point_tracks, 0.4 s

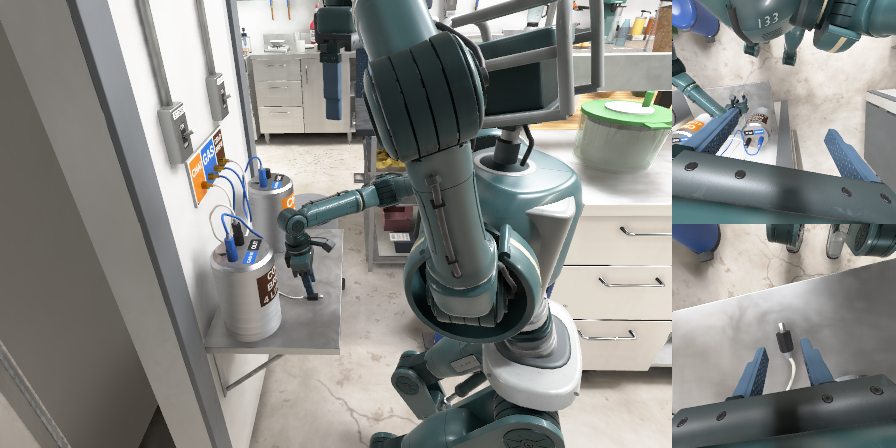R -71 169 1119, 20 84 51, -2 53 -85, 42. L 20 -182 582, 2 85 52, -37 49 -79, 110. Base. Camera 785, -2 -85 -52
0: (299.4, 248.9, 1.057)
1: (310.5, 276.1, 1.145)
2: (308.9, 290.6, 1.092)
10: (348.0, 5.0, 0.519)
11: (331.6, 110.5, 0.531)
12: (362.4, 88.3, 0.633)
base: (0.000, 0.000, 0.000)

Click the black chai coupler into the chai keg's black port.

0: (300.8, 252.8, 1.064)
1: (310.7, 279.7, 1.152)
2: (309.1, 294.2, 1.099)
